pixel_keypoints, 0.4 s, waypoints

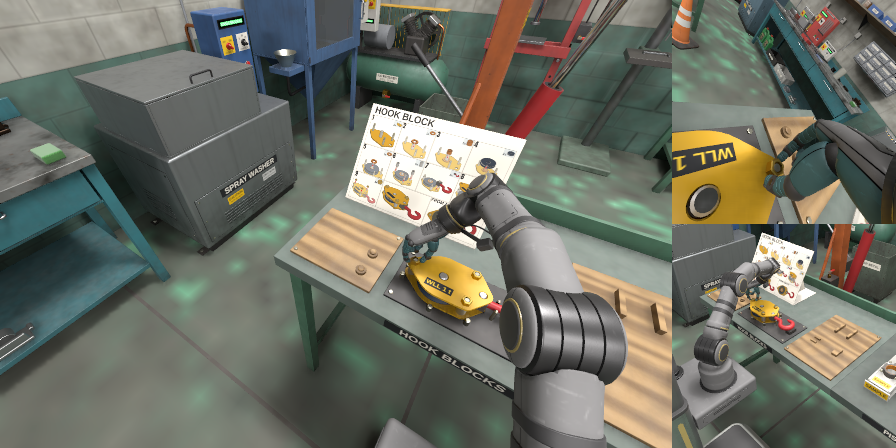R 188 83 673, -1 72 70, -100 -2 1, 12, tips 13 22 104, 13 57 105, 5 36 62. Base. Camera 589, 0 -72 -70

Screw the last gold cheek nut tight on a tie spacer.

R589496498583554493573548504t500501500i500494500m500500500 B500500500
